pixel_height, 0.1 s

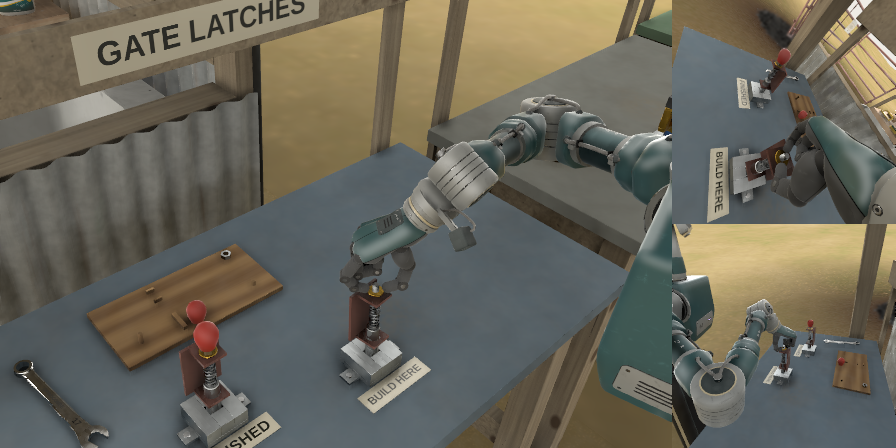R 90 687 724, 0 100 0, -100 0 -8, 9, tips 18 30 107, 18 63 108, 6 45 65, -10 42 57, -22 41 52. Base. Camera 837, 3 61 79, 100 -5 0

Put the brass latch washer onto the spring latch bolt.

R374293145500500500491t498502498i501495498m500500500r500499501l500500500 B500500500
